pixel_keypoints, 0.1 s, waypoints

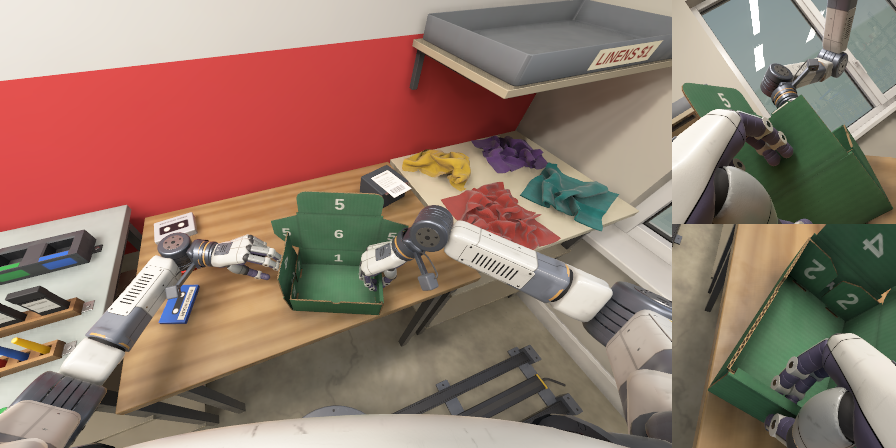R 105 149 646, 13 65 75, -99 4 15, 4, tips 15 36 124, 25 55 125, 7 55 124, -10 43 56, -22 41 51. L -155 113 625, 78 44 44, -62 48 61, 58, tips 15 -10 124, 24 -83 125, 7 -83 125, -10 -40 66, -22 -39 60. Base. Camera 1379, 0 -65 -76

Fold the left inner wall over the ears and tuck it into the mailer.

R540550508544589507537589505t506534483i496486494m498489495r500500500l500500500 L410537486446578494465558489t500499500i500500500m499499501r500500500l500500500 B500500500
